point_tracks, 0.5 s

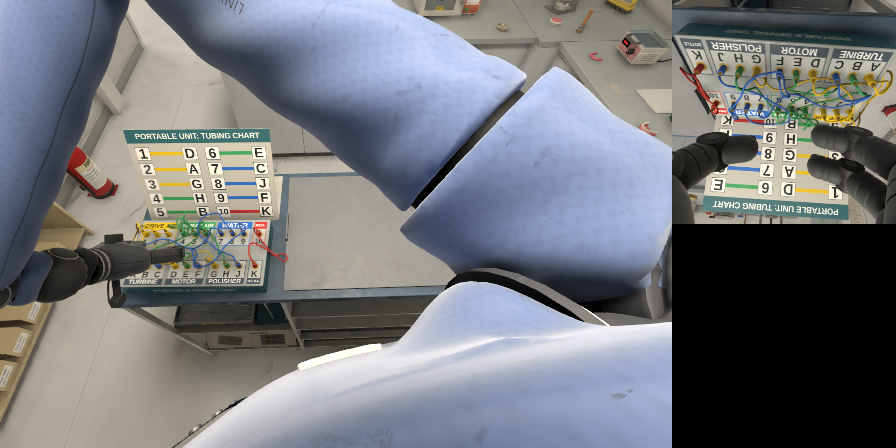R -408 62 726, 1 -5 100, -100 1 1, 45, tips 0 -34 159, 15 33 160, -15 33 160. Base. Head -25 58. Camera 905, 0 -52 -85
0: (120.4, 258.5, 0.606)
1: (170.4, 250.1, 0.726)
2: (142.2, 250.3, 0.727)
3: (0.000, -0.034, 0.159)
4: (0.015, 0.033, 0.160)
5: (-0.015, 0.033, 0.160)
base: (0.000, 0.000, 0.000)
head: (-0.441, 1.017)

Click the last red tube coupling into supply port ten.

0: (121.4, 257.7, 0.607)
1: (171.3, 249.7, 0.727)
2: (143.2, 249.8, 0.728)
head: (-0.439, 1.017)
